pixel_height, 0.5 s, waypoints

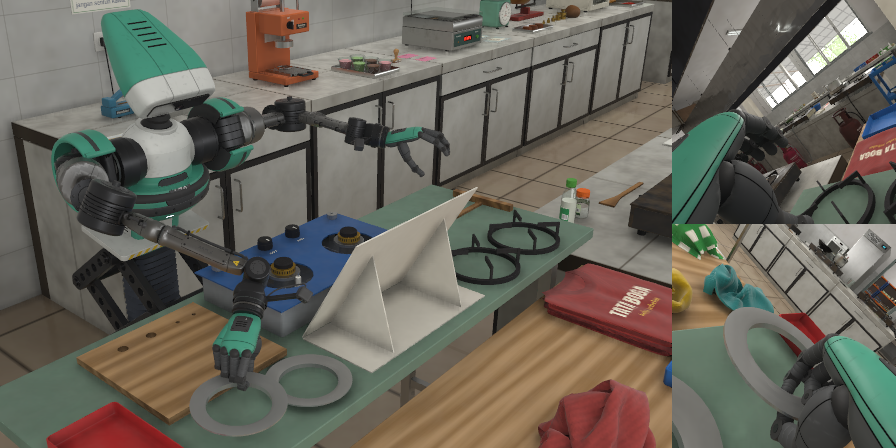R -171 828 1153, -6 95 -30, -17 -31 -94, 0, tips 16 38 104, 20 51 106, 6 45 62, -10 44 56, -22 42 51. L 251 646 1902, 68 71 -18, -69 71 16, 73, tips 15 -3 125, 21 -91 126, 4 -91 125, -12 -91 122, -27 -91 108. Base. Camera 872, 0 40 92, 100 0 0

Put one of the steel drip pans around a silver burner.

R254320085498461499500t504516492i504483486m500501499r500500499l500500500 L432161226500500500499t500500500i500500500m500500500r500500500l500498499 B500500500
